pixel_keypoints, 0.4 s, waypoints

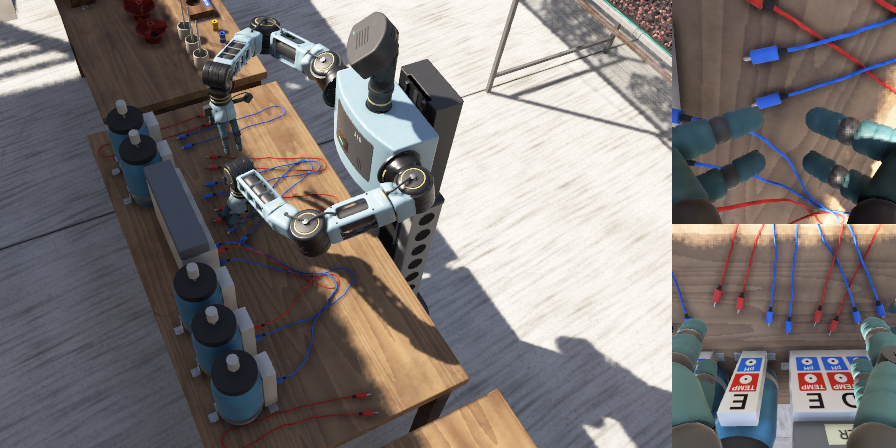R -324 -265 1907, -4 60 80, 44 73 -52, 112, tips 19 -66 131, 19 66 131, -19 66 131, -19 -66 131. L -270 -10 1922, -4 60 80, 77 -49 41, 26, tips 19 21 109, 19 -21 109, -19 -21 109, -19 22 109. Base. Camera 1626, 5 -60 -80

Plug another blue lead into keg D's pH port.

R385319500t500500500i500500500m500500500r500500500 L407460512418501505400495518t500501501i500500500m500500500r500500500 B500500500
